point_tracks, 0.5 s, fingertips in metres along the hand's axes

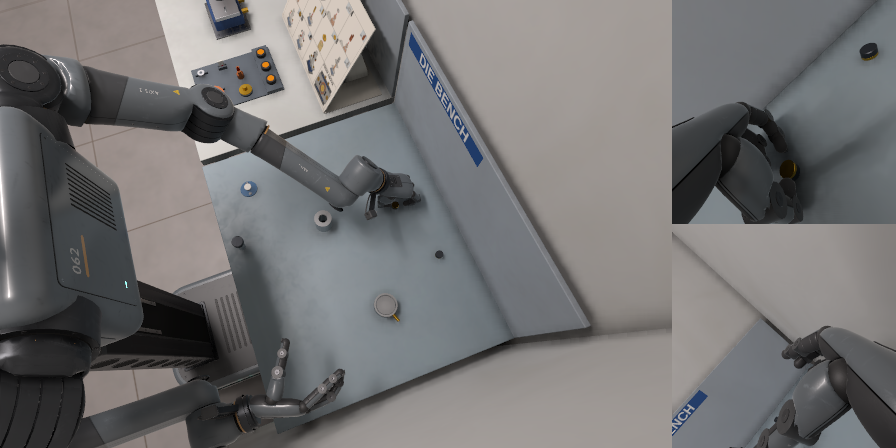R -47 259 732, 47 -81 34, 88 42 -22, 96, tips 17 -13 122, 29 106 124, 6 107 125, -18 107 121. L 166 -57 1062, 2 33 94, -97 22 -5, 17, tips 18 -23 108, 26 -70 109, 6 -44 75, -13 -40 67. Camera 1772, -3 -34 -94
0: (277.0, 422.0, 0.691)
1: (284.2, 344.5, 0.744)
2: (337.1, 375.1, 0.719)
3 thumb: (0.017, -0.013, 0.122)
4 index: (0.029, 0.106, 0.124)
5 middle: (0.006, 0.107, 0.125)
6 ring: (-0.018, 0.107, 0.121)
10: (401.2, 183.7, 0.949)
11: (388.7, 203.8, 1.061)
12: (401.7, 200.8, 1.063)
13 thumb: (0.018, -0.023, 0.108)
14 index: (0.026, -0.070, 0.109)
15 middle: (0.006, -0.044, 0.075)
16 ring: (-0.013, -0.040, 0.067)

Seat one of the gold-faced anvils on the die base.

0: (277.0, 422.1, 0.691)
1: (284.2, 344.6, 0.744)
2: (337.1, 375.2, 0.719)
10: (401.2, 184.0, 0.949)
11: (390.4, 203.7, 1.061)
12: (400.2, 201.4, 1.063)
13 thumb: (0.018, -0.028, 0.108)
14 index: (0.026, -0.062, 0.109)
